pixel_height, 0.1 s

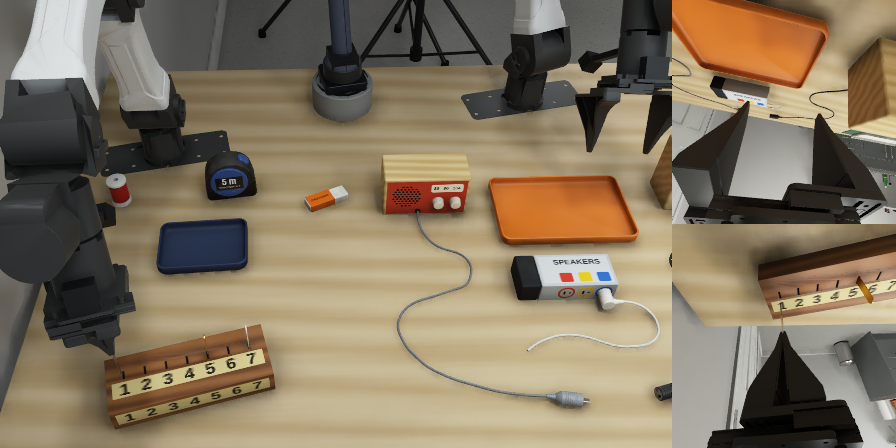R -242 642 434, 12 91 -40, 96 0 29, 0. L 383 638 754, -4 80 -60, 100 4 0, 75. Camera 743, 0 73 69, 100 0 0

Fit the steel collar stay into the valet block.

R112350087504500500500
